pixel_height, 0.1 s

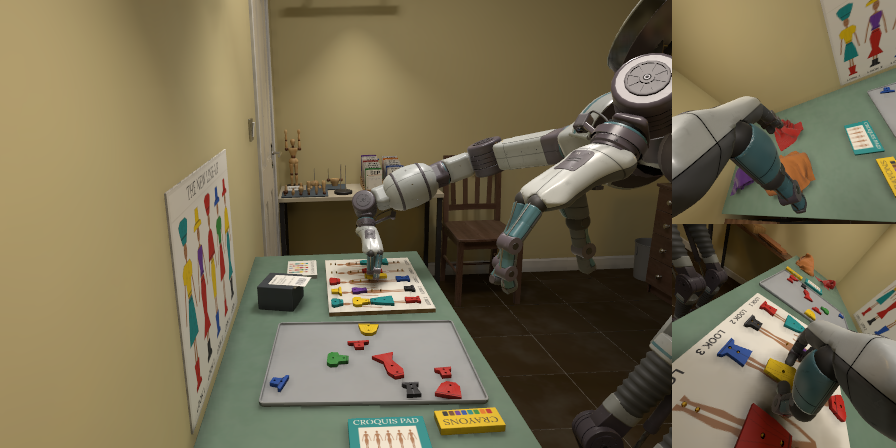R 114 618 1575, 0 100 -3, 1 -3 -100, 16, tips 24 33 133, 25 84 135, 9 55 82. L 277 242 640, -2 100 -1, 93 3 36, 119, tips 22 14 152, 30 -130 154, 6 -130 154. Base. Camera 645, -1 26 96, 100 2 0

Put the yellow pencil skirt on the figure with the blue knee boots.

R373278023500500500485t500503499i500498499m500500500 L545267403 B500500500
